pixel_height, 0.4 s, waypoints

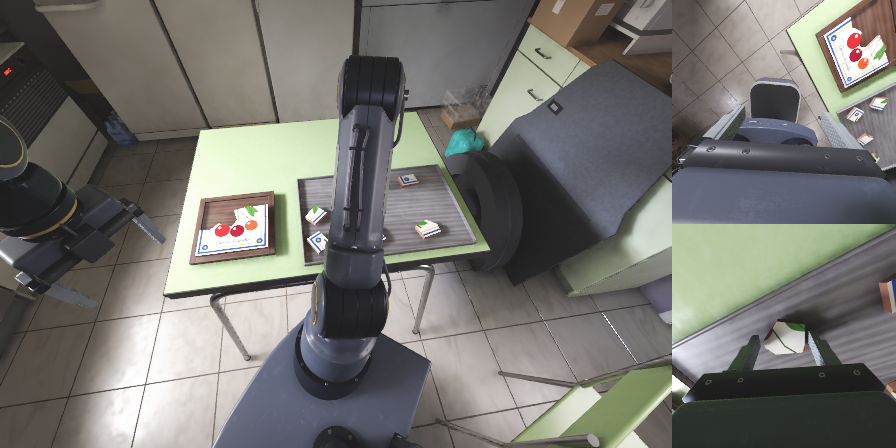R 82 658 617, 0 100 0, 98 0 -21, 70. L -321 368 176, 0 100 0, 49 0 87, 110. Base. Head -60 55. Camera 686, 0 82 57, 100 0 0

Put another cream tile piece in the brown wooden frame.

R359182028500500500478 L122265318500500500500 E500500
